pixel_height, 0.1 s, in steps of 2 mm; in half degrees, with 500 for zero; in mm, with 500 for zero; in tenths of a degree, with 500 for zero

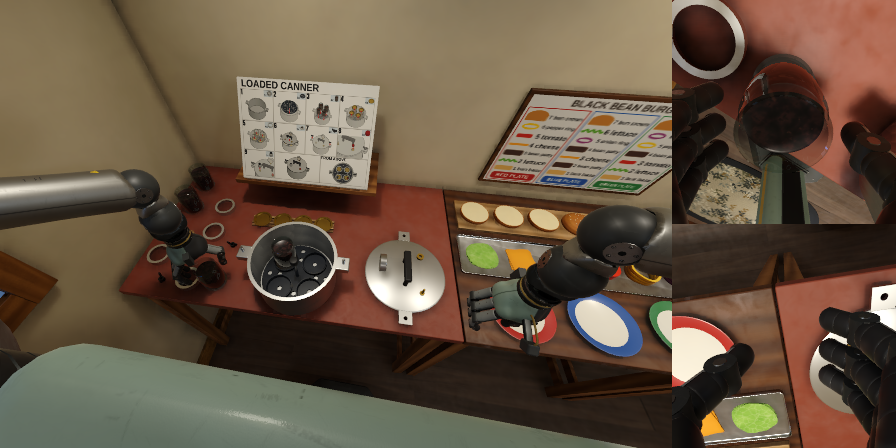R 341 575 175, 0 100 1, -98 -1 22, 45, tips 0 -30 145, 23 32 147, 0 32 147, -23 33 147. L -376 670 348, 0 100 0, 90 0 44, 81, tips 0 50 145, 23 -49 147, 0 -49 147, -23 -48 147. Base. Camera 1585, 0 80 60, 100 0 0

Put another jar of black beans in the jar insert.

R491318505500500500501t500500500i500500500m500500499r500501500 L204267456500500500485t500490500i500508500m500508500r500509500 B500500500
